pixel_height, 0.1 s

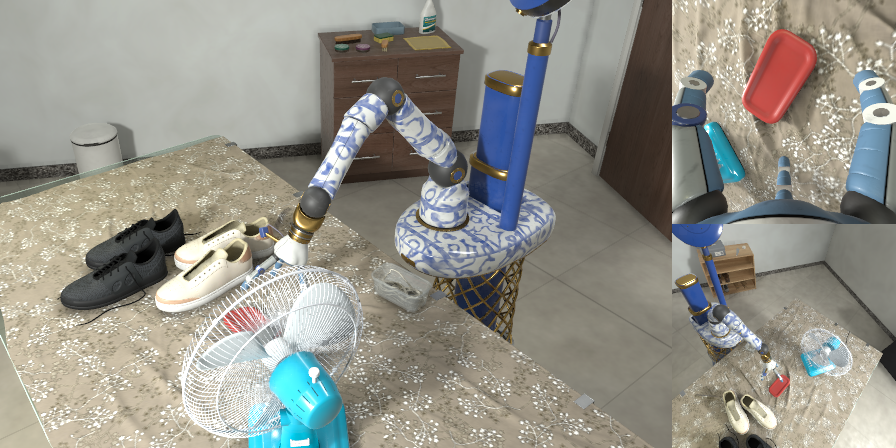R -152 1039 1280, -42 88 -22, 73 48 49, 142, tips 0 -88 144, 76 43 144, -76 44 144. Camera 1154, 0 55 83, 100 0 0

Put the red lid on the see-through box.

R264293106499499496500t500500500i501500500m499501500
